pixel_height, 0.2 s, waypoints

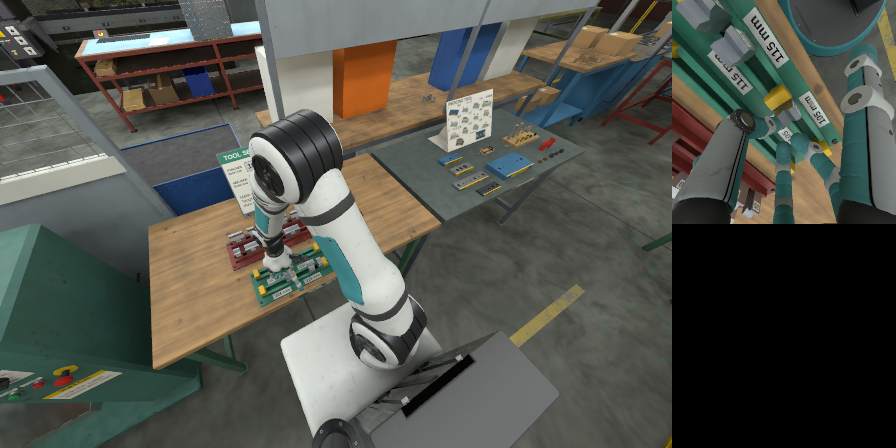R -201 791 388, 0 100 0, -88 0 -48, 17, tips 0 -19 145, 100 -32 140, 10 12 145, -9 12 145, -100 -32 140. Camera 877, 0 79 61, 100 0 0

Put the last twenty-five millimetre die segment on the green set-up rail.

R273264097500500500509t500497501i508497494m503505501r497505501l493497494
